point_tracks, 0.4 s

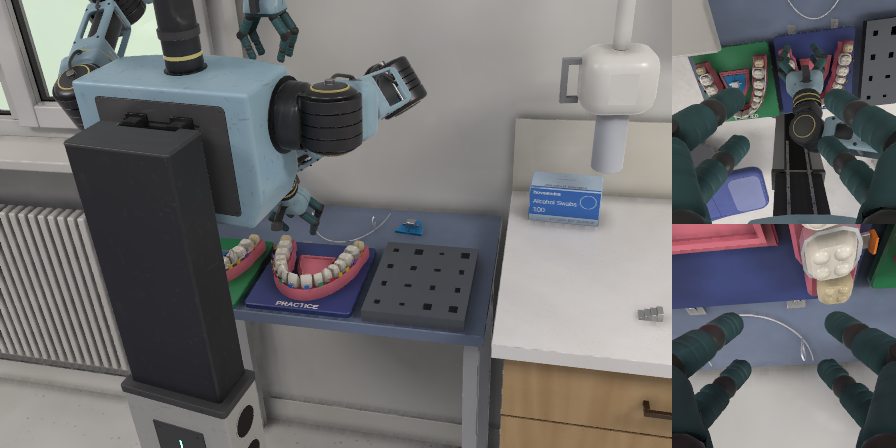R -81 -5 1647, 21 51 84, -94 -12 31, 51, tips 18 -34 131, 19 34 131, -19 32 131, -19 -32 131. L -137 -358 1495, 8 86 50, 92 14 -38, 50, tips 19 33 131, 19 -33 131, -19 -33 131, -19 33 131. Base. Camera 913, -8 -86 -50
0: (286.0, 192.5, 1.547)
1: (314.4, 222.8, 1.636)
2: (285.7, 219.0, 1.658)
3: (0.018, -0.034, 0.131)
4: (0.019, 0.034, 0.131)
5: (-0.019, 0.032, 0.131)
6: (-0.019, -0.032, 0.131)
10: (262.0, -7.6, 1.435)
11: (284.3, 52.0, 1.482)
12: (254.9, 50.5, 1.508)
13: (0.019, 0.033, 0.131)
14: (0.019, -0.033, 0.131)
15: (-0.019, -0.033, 0.131)
16: (-0.019, 0.033, 0.131)
base: (0.000, 0.000, 0.000)

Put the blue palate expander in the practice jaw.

0: (340.9, 172.8, 1.601)
1: (366.8, 215.8, 1.655)
2: (353.1, 200.5, 1.708)
4: (0.019, 0.033, 0.131)
10: (262.6, -7.6, 1.435)
11: (285.0, 52.1, 1.482)
12: (255.3, 50.5, 1.509)
